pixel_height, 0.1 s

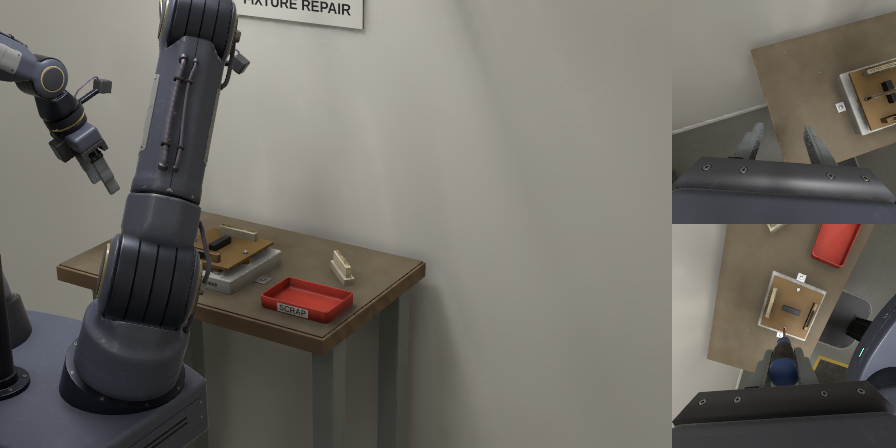R -238 559 1766, 0 100 0, -11 0 -99, 29. L -409 648 1854, 34 90 26, 60 1 -80, 58. Base. Camera 769, 0 37 93, 100 0 0

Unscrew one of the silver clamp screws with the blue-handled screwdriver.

R191148208500443500471 L102180121 B500500500
